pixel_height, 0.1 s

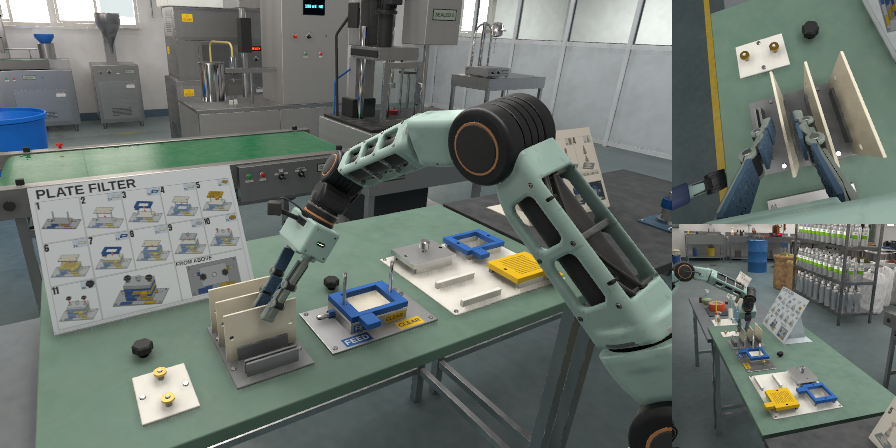R -115 477 746, -49 83 -27, -48 0 88, 28. Base. Camera 577, 1 39 92, 100 -2 0

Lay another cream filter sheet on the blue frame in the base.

R267304100500500500472 B500500500
